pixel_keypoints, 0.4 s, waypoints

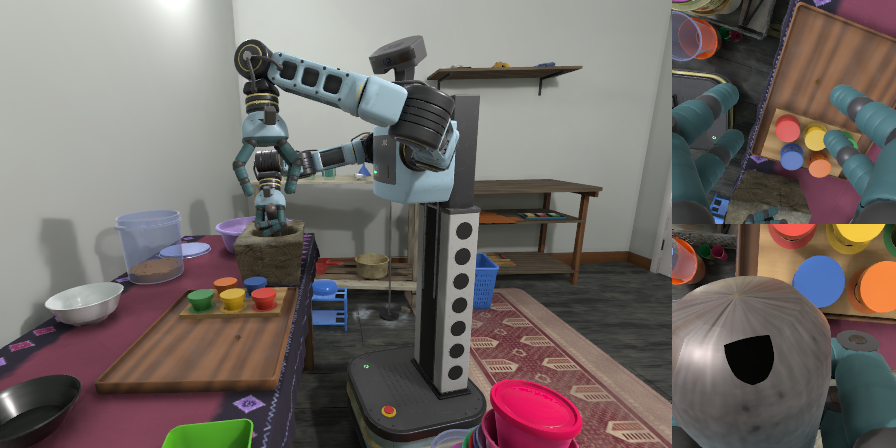R -179 40 944, 5 99 -15, -99 3 -10, 0, tips 19 12 115, 19 -17 84, -19 -20 82, -19 10 108. L -123 -67 636, 7 99 8, -95 9 -30, 59, tips 18 38 131, 19 -37 131, -19 -38 131, -19 38 131. Base. Camera 1106, -2 -97 -22

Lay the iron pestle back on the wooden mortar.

R448463470455526511448527506t500513489i500495500m500495499r500510488 L428345502410445500456442503i500500500m500500500r500500500 B500500500
